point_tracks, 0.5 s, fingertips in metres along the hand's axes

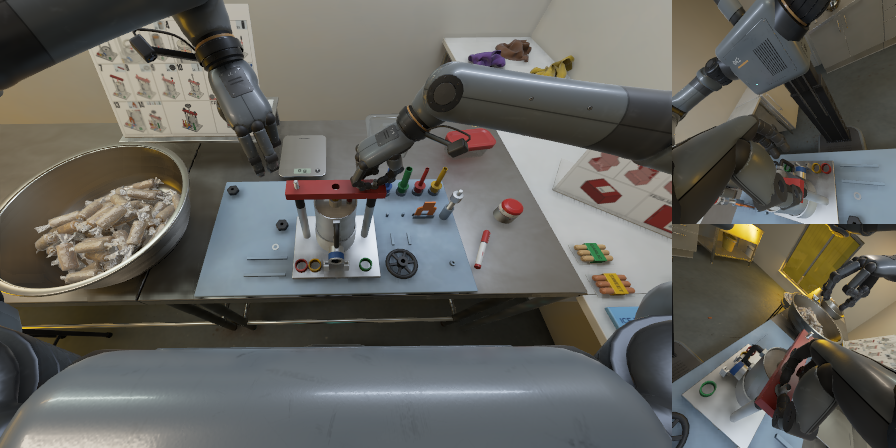R 80 -86 531, 1 52 85, -99 12 -7, 6, tips 17 29 108, 25 59 109, 6 44 65, -13 42 58. L -143 -122 431, 2 52 85, -56 -70 44, 51, tips 16 -13 124, 27 -80 125, 6 -81 125, -13 -40 67. Base. Head 0 58. Camera 655, 0 -52 -85
0: (379.7, 139.7, 0.428)
1: (377.1, 183.4, 0.532)
2: (365.6, 184.7, 0.530)
3 thumb: (0.017, 0.029, 0.108)
4 index: (0.025, 0.059, 0.109)
5 middle: (0.006, 0.044, 0.065)
6 ring: (-0.013, 0.042, 0.058)
10: (228.8, 87.9, 0.329)
11: (247.2, 143.9, 0.447)
12: (263.7, 166.6, 0.416)
13 thumb: (0.016, -0.013, 0.124)
14 index: (0.027, -0.080, 0.125)
15 middle: (0.006, -0.081, 0.125)
16 ring: (-0.013, -0.040, 0.067)
base: (0.000, 0.000, 0.000)
head: (-0.008, 1.020)

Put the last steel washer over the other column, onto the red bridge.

0: (379.8, 139.3, 0.428)
1: (378.5, 183.0, 0.531)
2: (364.3, 184.5, 0.529)
3 thumb: (0.017, 0.026, 0.108)
4 index: (0.026, 0.066, 0.109)
5 middle: (0.006, 0.044, 0.074)
6 ring: (-0.013, 0.040, 0.066)
10: (228.8, 87.9, 0.329)
11: (247.2, 143.9, 0.446)
12: (263.7, 166.6, 0.416)
14 index: (0.026, -0.080, 0.125)
15 middle: (0.006, -0.080, 0.125)
